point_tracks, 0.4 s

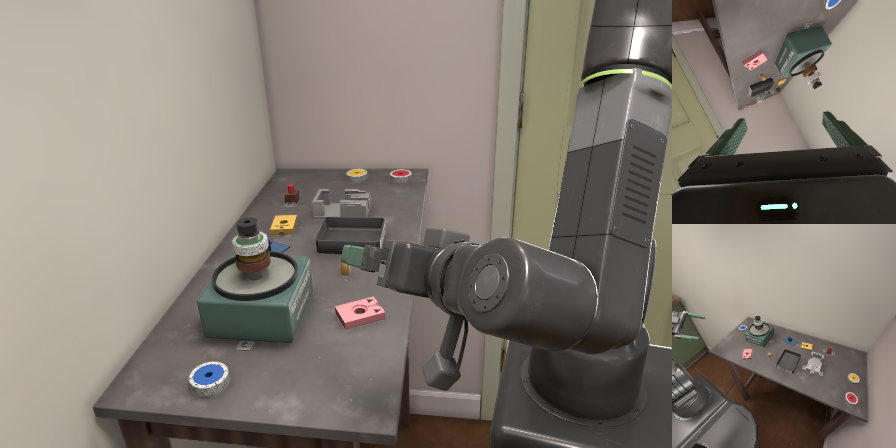R 71 47 644, -34 -3 94, -92 -21 -34, 110. Base. Camera 1447, -7 -90 -44
0: (451.7, 276.4, 0.531)
1: (444.1, 273.7, 0.666)
2: (344.9, 253.3, 0.622)
base: (0.000, 0.000, 0.000)

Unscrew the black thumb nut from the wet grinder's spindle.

0: (389.4, 264.3, 0.544)
1: (408.6, 311.6, 0.660)
2: (340.5, 225.7, 0.667)
